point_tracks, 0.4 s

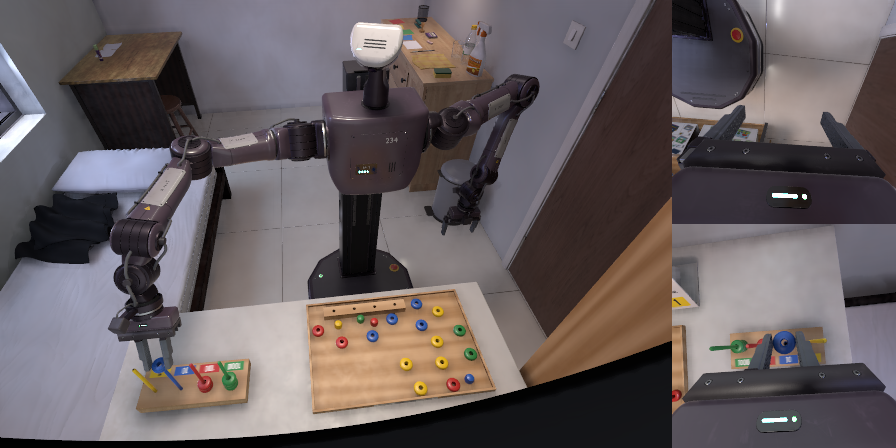R -384 300 763, 6 96 26, -100 8 -5, 33. L 496 26 1440, 1 70 71, 99 -10 8, 110. Base. Camera 1697, -1 -70 -71
0: (145.9, 312.3, 0.732)
1: (169.8, 360.8, 0.765)
2: (144.8, 363.2, 0.762)
10: (464.2, 208.0, 1.354)
11: (472.1, 227.9, 1.445)
12: (441.3, 231.0, 1.435)
base: (0.000, 0.000, 0.000)

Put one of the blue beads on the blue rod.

0: (150.6, 317.9, 0.751)
1: (171.5, 365.2, 0.784)
2: (151.5, 367.1, 0.782)
